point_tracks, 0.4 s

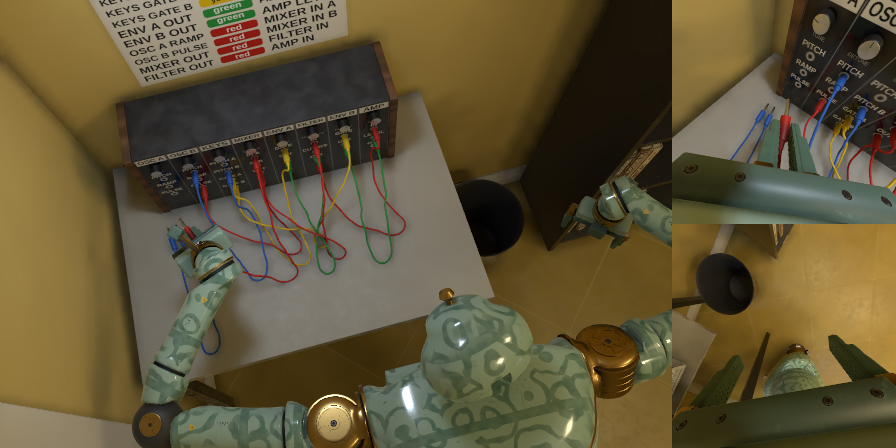R 602 21 1486, 6 36 93, 88 42 -22, 110. L -313 24 1357, -44 -31 84, 78 -60 18, 13. Base. Camera 2227, -6 -36 -93
0: (605.7, 212.6, 1.374)
1: (562.3, 220.3, 1.500)
2: (615.5, 243.3, 1.471)
10: (205.0, 254.0, 1.255)
11: (196.6, 229.8, 1.359)
12: (184.3, 238.8, 1.354)
base: (0.000, 0.000, 0.000)

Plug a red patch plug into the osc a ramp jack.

0: (605.7, 212.5, 1.374)
1: (562.3, 220.3, 1.500)
2: (615.5, 243.2, 1.471)
10: (176.1, 251.3, 1.250)
11: (179.2, 224.0, 1.356)
12: (170.4, 227.3, 1.354)
